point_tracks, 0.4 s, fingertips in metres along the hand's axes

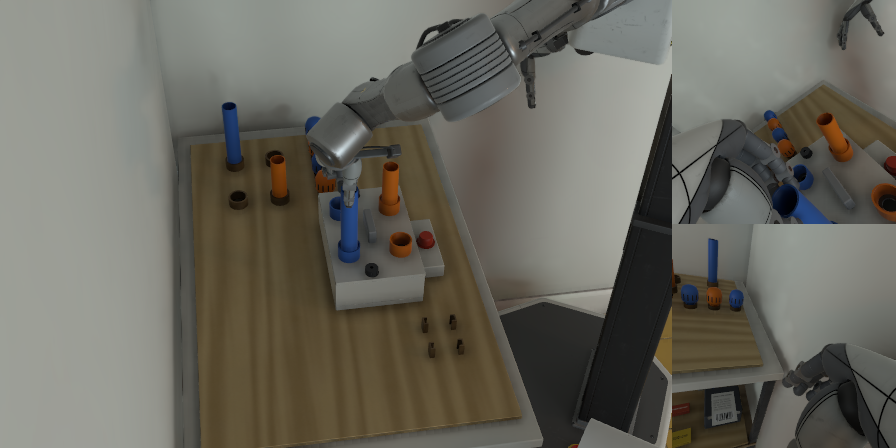R 378 -286 2051, -16 89 43, -87 -34 36, 104, tips 9 -10 133, 25 112 135, 7 113 135, -11 113 131. L 21 -56 1604, 7 73 68, 10 67 -73, 21, tips 15 -30 134, 27 -68 135, 7 -68 134, -11 -47 60. Base. Camera 2079, -1 -74 -68
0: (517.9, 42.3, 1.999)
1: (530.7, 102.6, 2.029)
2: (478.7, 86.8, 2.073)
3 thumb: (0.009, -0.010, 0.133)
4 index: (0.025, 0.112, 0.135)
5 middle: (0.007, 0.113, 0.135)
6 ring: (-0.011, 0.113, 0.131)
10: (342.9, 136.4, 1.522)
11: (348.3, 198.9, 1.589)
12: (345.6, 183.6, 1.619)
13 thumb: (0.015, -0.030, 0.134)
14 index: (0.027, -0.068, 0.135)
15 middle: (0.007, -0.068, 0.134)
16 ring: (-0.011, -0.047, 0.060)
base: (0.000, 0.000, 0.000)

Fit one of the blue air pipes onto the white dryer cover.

0: (517.8, 42.2, 1.999)
1: (530.6, 102.5, 2.028)
2: (478.6, 86.7, 2.073)
10: (342.8, 137.9, 1.523)
11: (347.8, 197.5, 1.594)
12: (346.0, 187.7, 1.614)
13 thumb: (0.019, -0.064, 0.121)
14 index: (0.023, -0.051, 0.129)
15 middle: (0.006, -0.053, 0.128)
